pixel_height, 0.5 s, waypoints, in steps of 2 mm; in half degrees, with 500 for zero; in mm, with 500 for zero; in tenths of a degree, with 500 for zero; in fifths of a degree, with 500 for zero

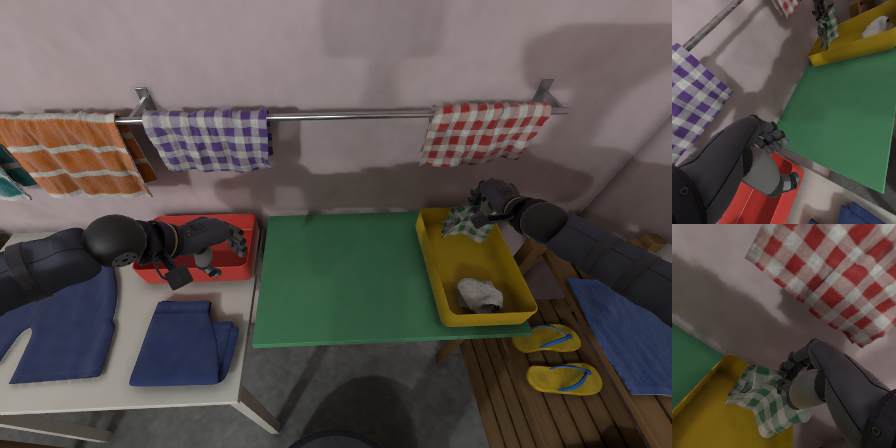R 341 553 513, -2 93 37, -5 -37 93, 0, tips 16 43 121, 21 58 125, 4 57 125, -13 53 122, -28 55 109. L -220 525 342, 5 100 7, -60 9 -79, 43, tips 15 -18 124, 21 -76 125, 3 -76 126, -12 -77 121, -27 -78 110. Base. Head 0 50. Camera 1528, 0 77 64, 100 0 0

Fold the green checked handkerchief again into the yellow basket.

R470204484506500500500t502510496i500492497m501496498r500501500l500501500 L227260501500500500501t500500500i500501500m500501500r500501500l500501500 B500500500 E501500
